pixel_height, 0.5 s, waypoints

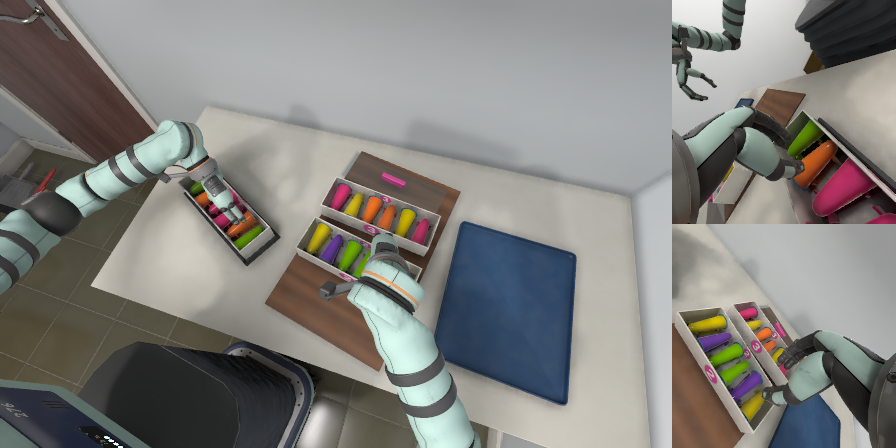R 51 549 175, 0 100 0, 23 0 97, 38, tips 13 14 105, 18 65 105, 3 65 106. L -284 659 339, 5 100 -5, -67 8 74, 32, tips 13 -17 104, 18 -62 105, 4 -62 105. Base. Camera 760, -4 91 42, 100 5 0

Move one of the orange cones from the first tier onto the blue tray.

R377262211500500500499t500500500i500499500m500499500 L239223047501500501499t500500500i500500500m500501500 B500500500
